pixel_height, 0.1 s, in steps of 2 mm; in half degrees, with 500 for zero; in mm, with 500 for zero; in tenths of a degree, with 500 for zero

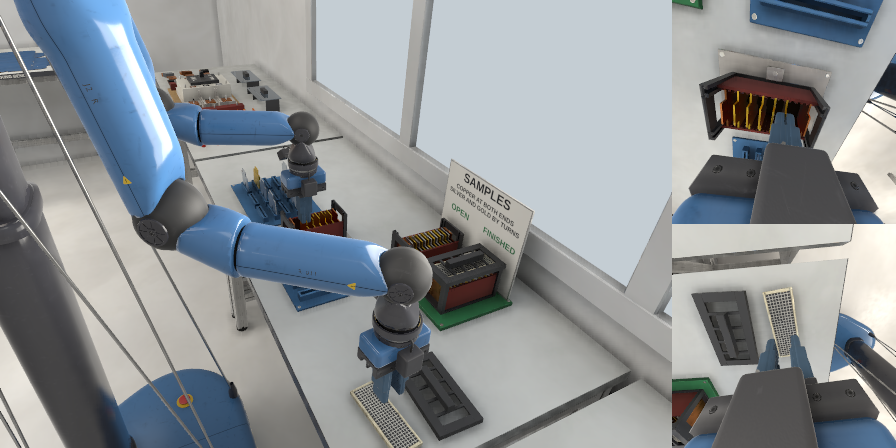R 94 596 458, 0 100 0, -86 0 -52, 20. L -66 588 944, 0 100 0, -91 0 -42, 2. Base. Camera 1478, 1 54 84, 100 -2 0

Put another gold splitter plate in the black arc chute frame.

R388386441 L304215445500500501510 B500500500
